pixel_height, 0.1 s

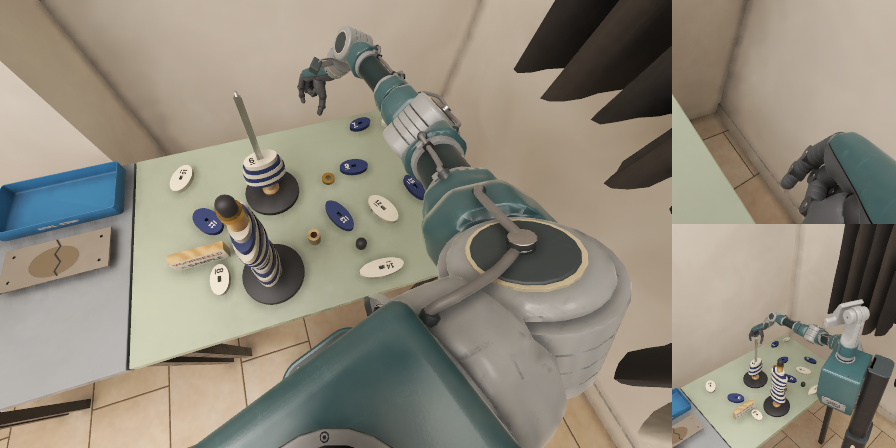R -74 567 682, -15 98 -14, -72 -1 70, 36, tips 15 11 124, 15 82 125, 7 43 74, -10 40 66, -21 40 60. Base. Head -34 63. Camera 654, 0 89 45, 100 0 0

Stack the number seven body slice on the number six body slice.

R328105073507499494501t500499500i500500500m500500500r500500500l501500499 B500500500
